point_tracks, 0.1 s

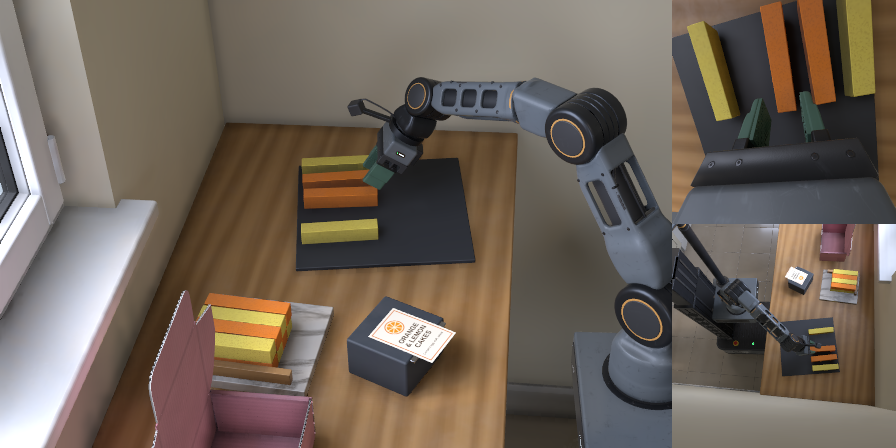R 72 -96 2092, -51 67 54, 2 -62 79, 38. Camera 1292, -6 -79 -61
0: (409.0, 125.5, 2.028)
1: (373.8, 180.7, 2.069)
2: (373.6, 162.5, 2.115)

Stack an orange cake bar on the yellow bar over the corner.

0: (409.1, 125.6, 2.028)
1: (373.7, 180.6, 2.069)
2: (373.5, 162.4, 2.115)
